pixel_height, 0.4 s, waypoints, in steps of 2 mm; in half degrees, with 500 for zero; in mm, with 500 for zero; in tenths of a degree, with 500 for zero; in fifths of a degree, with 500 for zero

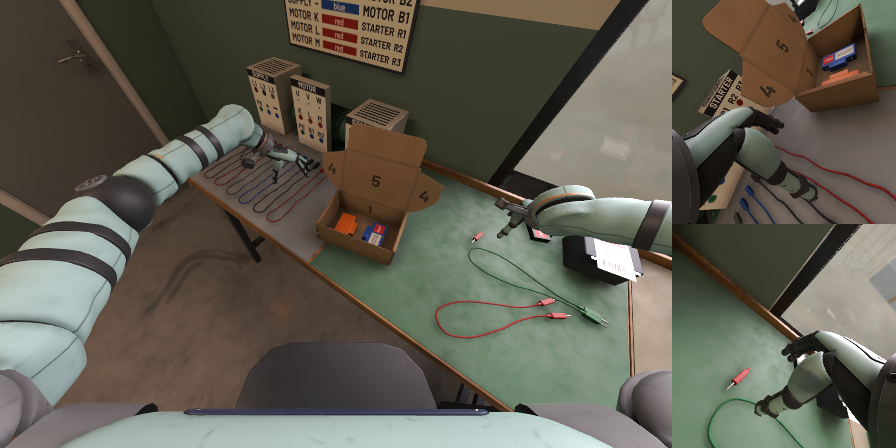R 441 464 342, -4 99 11, 68 -5 73, 71, tips 12 -2 104, 18 81 106, 3 81 105. L -135 459 514, 0 100 0, -94 0 -34, 81, tips 13 10 103, 17 -89 104, 3 -89 105. Base. Head 0 50. Camera 1436, 0 80 59, 100 0 0

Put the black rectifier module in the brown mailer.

R531216484505574506503t500498500i500502500m500502500 L290176488t500500500i500499500m500500500 B500500500
